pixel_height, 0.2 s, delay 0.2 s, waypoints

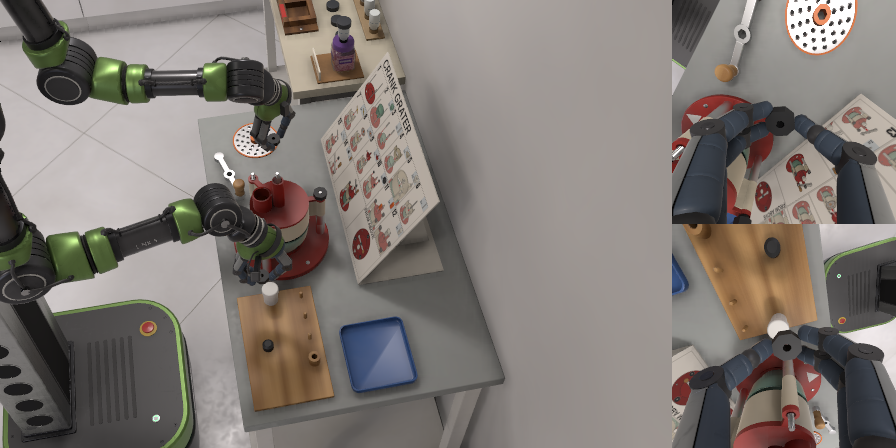R -123 1440 894, -1 100 1, -100 -1 -2, 22, tips 0 -18 144, 12 22 146, -12 19 147. L -115 1426 1245, -1 100 0, 67 1 74, 21, tips 0 18 145, 12 -20 147, -12 -22 146. Base. Camera 1570, 1 82 58, 100 -2 0

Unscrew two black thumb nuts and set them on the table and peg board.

R262300080499512499485t500506499i500497499m500493498 L285122119500506499486t500492497i500511496m500504499 B499500500
